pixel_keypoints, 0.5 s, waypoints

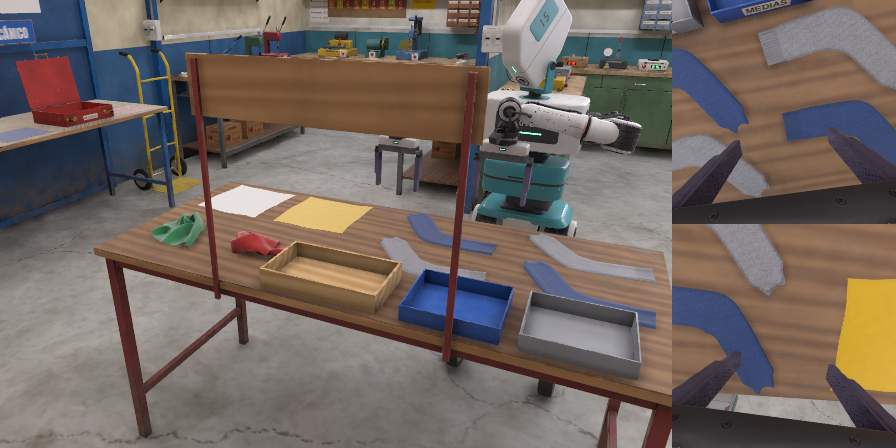R 208 -135 1805, 0 92 39, -87 -19 46, 128. L 480 -78 1560, 0 92 39, -87 -19 46, 128. Base. Camera 1523, 0 -92 -39

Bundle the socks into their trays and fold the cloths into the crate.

R561389500 L684408469655462469704475471 B500500500
